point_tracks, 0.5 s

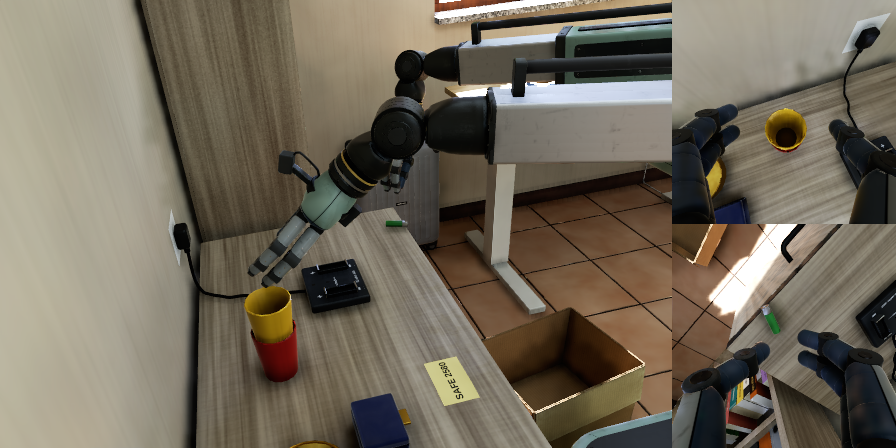R 131 -87 1159, -10 94 32, -48 24 -84, 27, tips 0 -23 145, 12 21 146, -12 21 146. L -83 38 739, -65 62 45, 17 -46 87, 89, tips 0 54 146, 12 -52 147, -12 -53 147. Camera 621, -9 -86 -50
0: (403.7, 127.1, 1.120)
1: (399.8, 180.7, 1.178)
2: (391.5, 184.5, 1.139)
3: (0.000, -0.023, 0.145)
4: (0.012, 0.021, 0.146)
5: (-0.012, 0.021, 0.146)
10: (330.4, 194.5, 0.685)
11: (284.4, 231.5, 0.787)
12: (263.1, 271.6, 0.691)
13: (0.000, 0.054, 0.146)
14: (0.012, -0.052, 0.147)
15: (-0.012, -0.053, 0.147)

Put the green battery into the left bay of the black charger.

0: (391.5, 153.0, 1.123)
1: (394.5, 198.2, 1.203)
2: (392.8, 209.0, 1.161)
3: (0.000, -0.024, 0.145)
4: (0.012, 0.023, 0.147)
5: (-0.012, 0.023, 0.147)
10: (330.4, 194.5, 0.685)
11: (284.5, 231.3, 0.787)
12: (263.1, 271.8, 0.691)
14: (0.012, -0.053, 0.147)
